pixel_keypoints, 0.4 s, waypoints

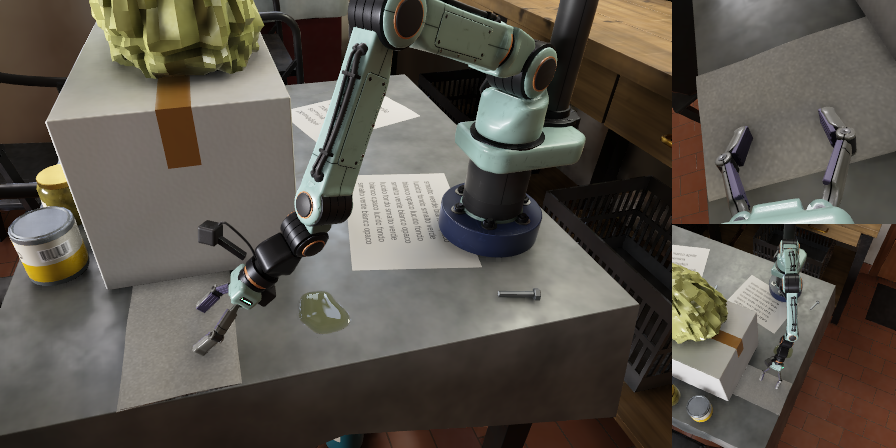R -181 138 691, -71 63 32, -16 -58 79, 66. Camera 540, 0 -81 -59

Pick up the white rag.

R426582511367696512370626511
